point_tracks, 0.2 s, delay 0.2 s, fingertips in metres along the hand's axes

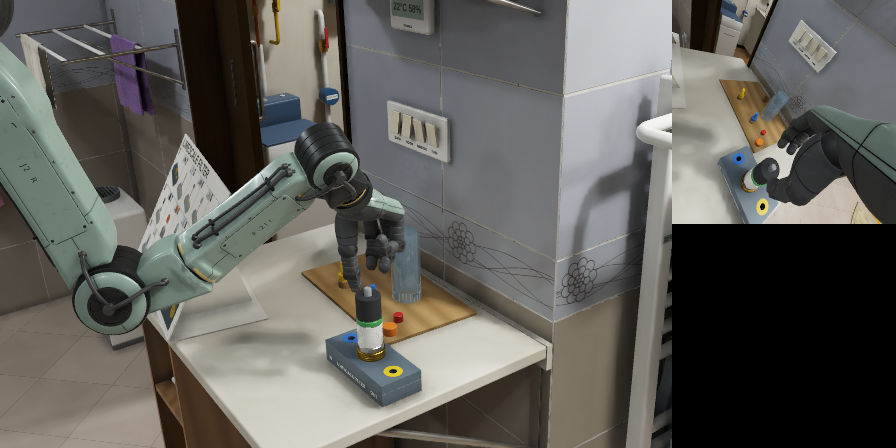R 48 73 1244, 7 92 40, 50 -37 78, 52, tips 20 21 148, 31 91 150, 8 92 150, -13 48 79. Base. Camera 753, -7 -92 -39
0: (362.0, 198.1, 1.196)
1: (355.0, 279.7, 1.216)
2: (376.8, 260.3, 1.272)
3 thumb: (0.020, 0.021, 0.148)
4 index: (0.031, 0.091, 0.150)
5 middle: (0.008, 0.092, 0.150)
6 ring: (-0.013, 0.048, 0.079)
base: (0.000, 0.000, 0.000)

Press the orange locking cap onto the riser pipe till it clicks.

0: (363.0, 188.5, 1.194)
1: (355.4, 268.8, 1.219)
2: (378.3, 252.8, 1.265)
3 thumb: (0.020, 0.026, 0.148)
4 index: (0.031, 0.086, 0.150)
5 middle: (0.008, 0.087, 0.150)
